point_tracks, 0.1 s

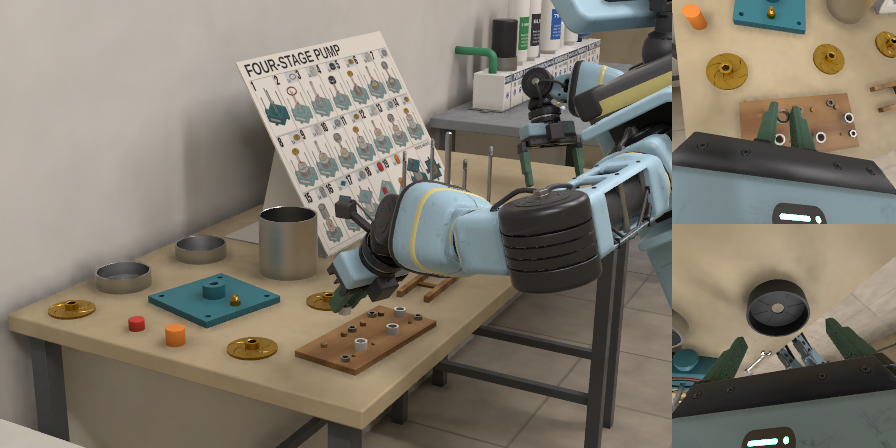R 472 -97 2204, 13 98 -13, 96 -9 26, 110. L 12 114 1510, -39 55 73, 81 -17 56, 18. Base. Camera 638, 0 -95 -30
0: (545.2, 123.8, 2.220)
1: (526.4, 180.2, 2.188)
2: (581.1, 175.4, 2.221)
10: (377.9, 257.3, 1.422)
11: (353.6, 297.6, 1.520)
12: (333.1, 303.1, 1.499)
base: (0.000, 0.000, 0.000)

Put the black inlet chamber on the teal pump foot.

0: (545.2, 123.8, 2.221)
1: (526.3, 180.3, 2.188)
2: (581.0, 175.5, 2.221)
10: (381.0, 233.1, 1.438)
11: (356.6, 274.9, 1.535)
12: (345.2, 277.3, 1.525)
